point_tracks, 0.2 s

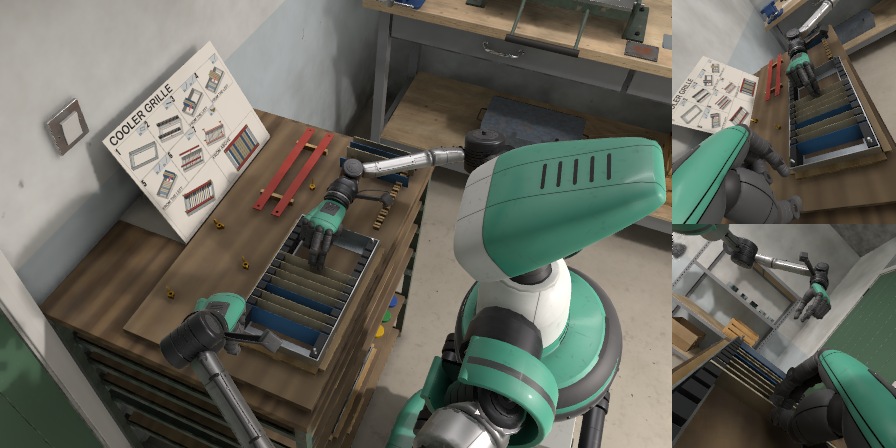R -40 84 1284, -30 94 18, -28 9 -95, 0, tips 15 41 124, 24 54 125, 7 53 125, -10 43 56, -22 42 51. L -166 192 998, 1 62 79, -8 79 -61, 12, tips 15 -28 124, 15 -66 126, 7 -44 74, -10 -40 66, -21 -39 60. Base. Camera 1080, 1 -66 -75
0: (333.0, 209.6, 1.262)
1: (318.2, 261.0, 1.293)
2: (315.3, 262.4, 1.274)
3: (0.015, 0.041, 0.124)
4: (0.024, 0.054, 0.125)
5: (0.007, 0.053, 0.125)
6: (-0.010, 0.043, 0.056)
7: (-0.022, 0.042, 0.051)
10: (225.6, 300.3, 0.904)
11: (235.0, 345.5, 0.988)
12: (238.4, 328.3, 1.008)
13: (0.015, -0.028, 0.124)
14: (0.015, -0.066, 0.126)
15: (0.007, -0.044, 0.074)
16: (-0.010, -0.040, 0.066)
17: (-0.021, -0.039, 0.060)
base: (0.000, 0.000, 0.000)

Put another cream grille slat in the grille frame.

0: (332.5, 212.1, 1.264)
1: (317.6, 263.3, 1.294)
2: (314.7, 264.7, 1.275)
3: (0.016, 0.056, 0.118)
4: (0.022, 0.047, 0.123)
5: (0.006, 0.045, 0.121)
6: (-0.010, 0.043, 0.055)
7: (-0.021, 0.041, 0.052)
10: (225.7, 300.3, 0.904)
11: (235.1, 345.5, 0.988)
12: (238.5, 328.2, 1.008)
13: (0.015, -0.027, 0.124)
14: (0.015, -0.066, 0.125)
16: (-0.010, -0.041, 0.066)
